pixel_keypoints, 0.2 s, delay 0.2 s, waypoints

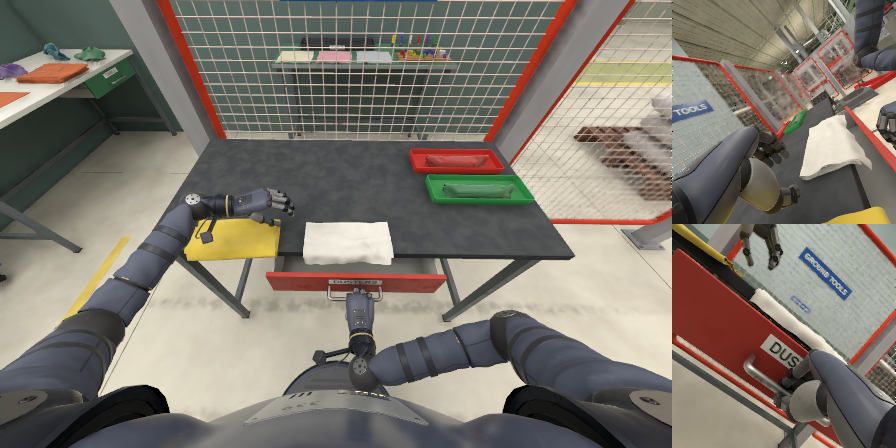R 48 229 690, 0 3 100, -1 -100 3, 0, tips 16 40 124, 21 51 126, 4 48 123, -12 52 122, -27 56 110. L -152 -17 655, 60 37 71, -76 53 37, 40, tips 15 -19 124, 21 -74 125, 4 -74 125, -12 -75 122, -28 -77 109. Base. Head 0 52. Camera 1430, 0 -61 -79

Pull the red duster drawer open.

R518634490514617492514607492t504533483i498480490m500498499r500500499l502495498 L411464487441498488453484493t500500500i500501500m500500500r500500500l500500500 B409500500 E498500
